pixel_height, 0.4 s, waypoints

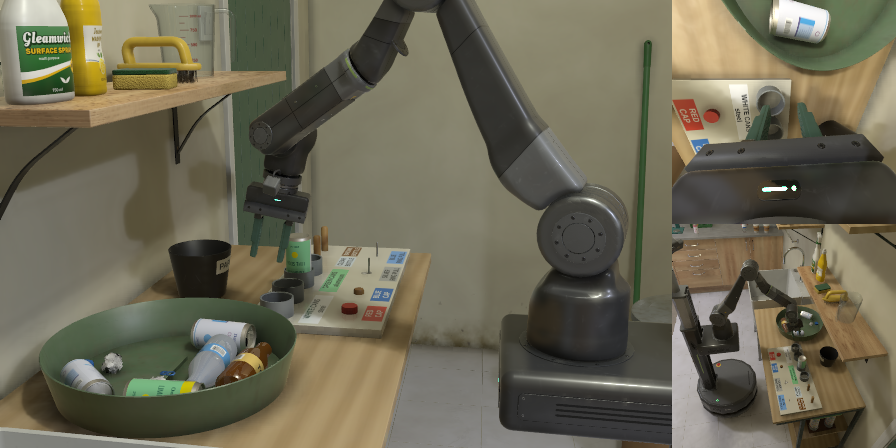R -129 390 1352, -21 98 2, -98 -21 6, 38. Base. Camera 538, 0 24 97, 100 1 0

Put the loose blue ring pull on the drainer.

R212291113462512493500 B500500500
